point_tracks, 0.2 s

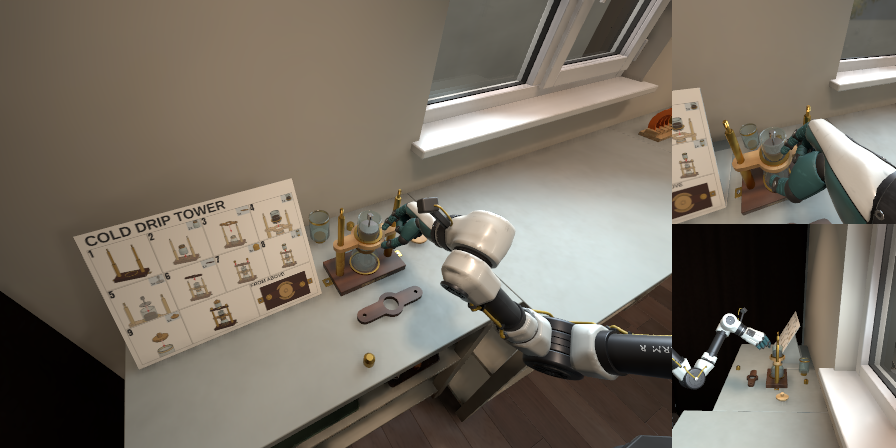R 111 24 656, -62 45 64, 12 -75 65, 21, tips 15 22 124, 15 72 126, 7 43 74, -10 40 66, -21 39 59. Base. Camera 662, 1 -72 -69
0: (431.1, 207.3, 0.579)
1: (385.6, 241.2, 0.642)
2: (385.8, 226.8, 0.669)
3: (0.015, 0.022, 0.124)
4: (0.015, 0.072, 0.126)
5: (0.007, 0.043, 0.074)
6: (-0.010, 0.040, 0.066)
7: (-0.021, 0.039, 0.059)
base: (0.000, 0.000, 0.000)

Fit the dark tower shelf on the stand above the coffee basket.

0: (429.4, 214.4, 0.575)
1: (391.6, 259.5, 0.631)
2: (387.8, 233.0, 0.676)
3: (0.015, 0.001, 0.124)
4: (0.014, 0.092, 0.126)
